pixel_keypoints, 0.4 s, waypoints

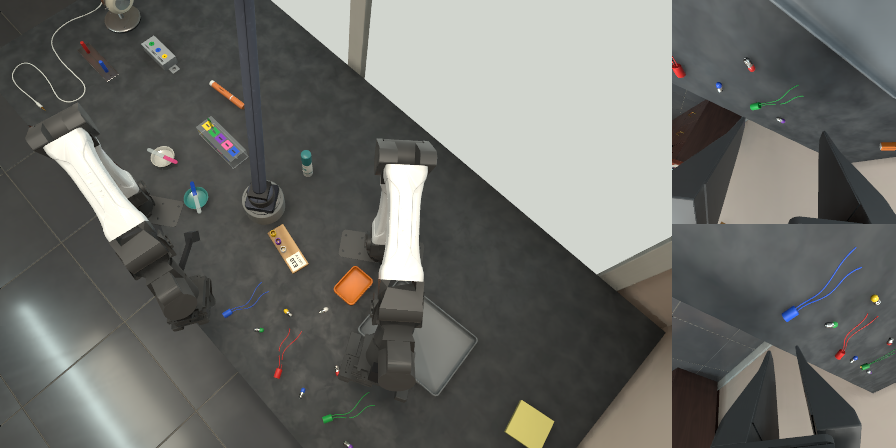R -275 165 1019, 24 63 74, 96 -27 -9, 24. L 73 275 944, -20 73 66, 95 32 -6, 75. Camera 1896, 0 -36 -93

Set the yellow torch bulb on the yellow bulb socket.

R389581504404626508421608517
